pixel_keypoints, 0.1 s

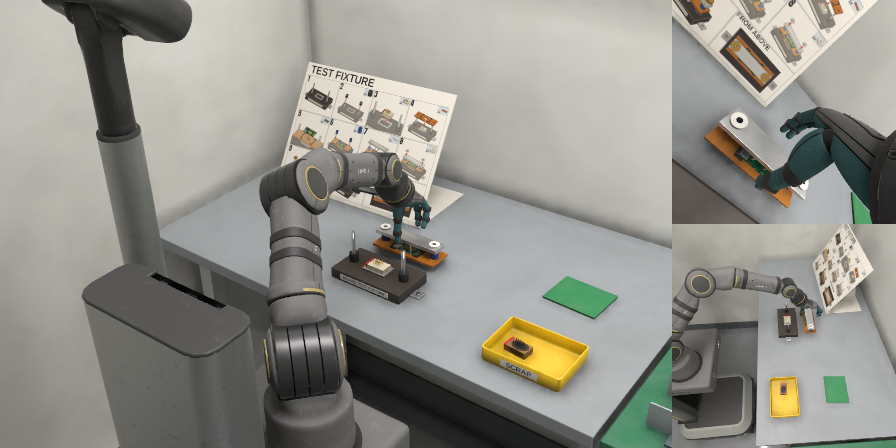R 152 13 1733, 5 86 50, 65 -41 64, 66, tips 13 0 104, 20 78 105, 6 78 105. Base. Camera 952, -5 -86 -50

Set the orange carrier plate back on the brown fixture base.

R572445506561533507583509505t500500500i500500500m500500500
